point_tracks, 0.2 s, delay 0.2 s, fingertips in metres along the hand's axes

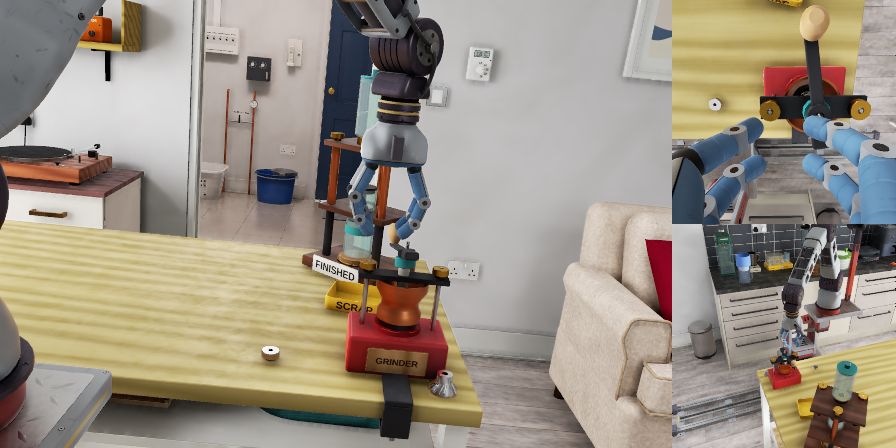R 72 0 889, -9 96 27, 100 9 2, 32, tips 18 -24 147, 18 24 147, -18 24 147, -18 -24 146. Base. Camera 454, 10 -96 -26
0: (393.9, 141.5, 0.857)
1: (366.4, 221.6, 0.888)
2: (402.0, 224.8, 0.889)
3 thumb: (0.018, -0.024, 0.147)
4 index: (0.018, 0.024, 0.147)
5 middle: (-0.018, 0.024, 0.147)
6 ring: (-0.018, -0.024, 0.146)
base: (0.000, 0.000, 0.000)

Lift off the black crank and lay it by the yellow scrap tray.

0: (418.1, 144.4, 0.857)
1: (390.1, 224.4, 0.889)
2: (425.7, 227.4, 0.890)
6 ring: (-0.018, -0.024, 0.147)
